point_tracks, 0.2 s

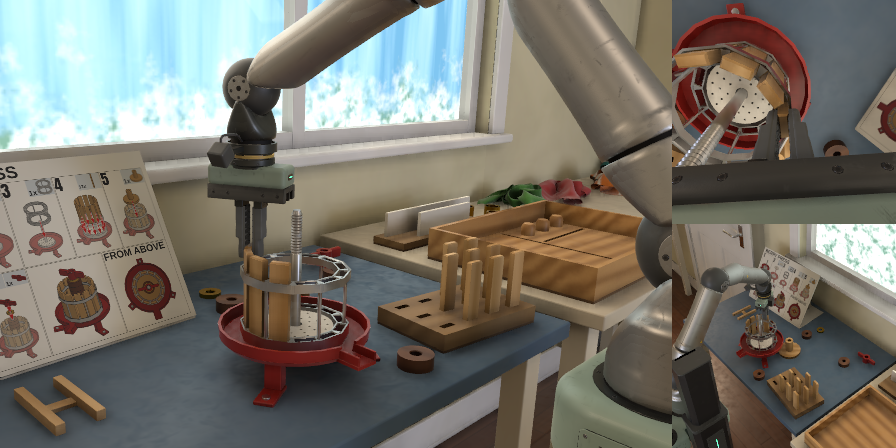R -120 35 972, -3 97 23, -97 -9 24, 9. Base. Camera 434, 3 -97 -23
0: (250.5, 163.3, 0.944)
1: (259.8, 248.9, 0.969)
2: (240.5, 246.8, 0.976)
base: (0.000, 0.000, 0.000)

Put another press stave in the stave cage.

0: (250.4, 163.3, 0.944)
1: (267.6, 249.6, 0.966)
2: (232.9, 246.0, 0.979)
